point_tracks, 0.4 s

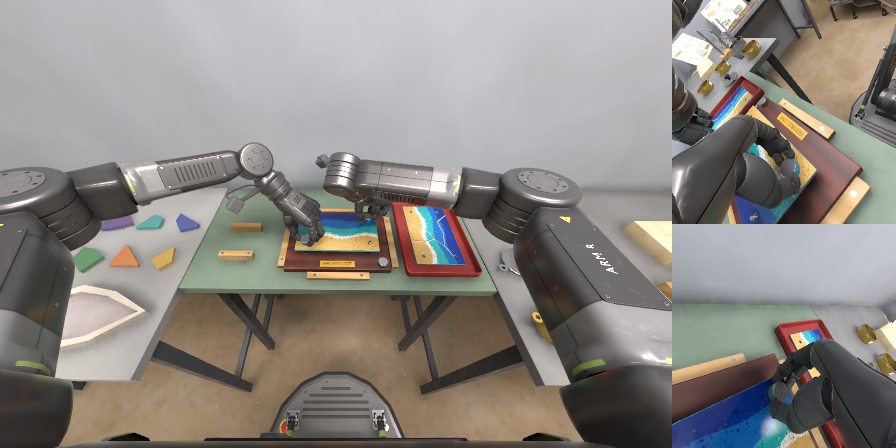R 90 -23 637, 1 66 75, 80 -45 39, 18, tips 15 29 124, 25 62 126, 6 63 126, -10 43 56, -22 41 51. L -80 37 582, 1 66 75, -94 -26 24, 19, tips 17 -29 124, 24 -63 126, 6 -63 125, -10 -43 56, -22 -42 51. Base. Head 0 46. Camera 526, 0 -66 -75
0: (371.6, 181.2, 0.547)
1: (361.7, 218.0, 0.629)
2: (371.7, 212.1, 0.644)
3: (0.015, 0.029, 0.124)
4: (0.025, 0.062, 0.126)
5: (0.006, 0.063, 0.126)
6: (-0.010, 0.043, 0.056)
7: (-0.022, 0.041, 0.051)
10: (298.0, 203.6, 0.492)
11: (297.3, 235.2, 0.587)
12: (310.9, 239.3, 0.577)
13: (0.017, -0.029, 0.124)
14: (0.024, -0.063, 0.126)
15: (0.006, -0.063, 0.125)
16: (-0.010, -0.043, 0.056)
17: (-0.022, -0.042, 0.051)
base: (0.000, 0.000, 0.000)
head: (0.000, 0.806)

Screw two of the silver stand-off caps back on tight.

0: (371.1, 180.7, 0.547)
1: (363.9, 220.3, 0.622)
2: (369.0, 209.5, 0.650)
3: (0.015, 0.024, 0.124)
4: (0.025, 0.068, 0.126)
5: (0.006, 0.068, 0.125)
6: (-0.010, 0.043, 0.057)
7: (-0.022, 0.041, 0.052)
10: (298.4, 203.3, 0.493)
11: (294.9, 238.2, 0.580)
12: (312.8, 235.9, 0.585)
13: (0.017, -0.024, 0.124)
14: (0.024, -0.068, 0.125)
15: (0.006, -0.068, 0.125)
16: (-0.011, -0.042, 0.056)
17: (-0.021, -0.041, 0.051)
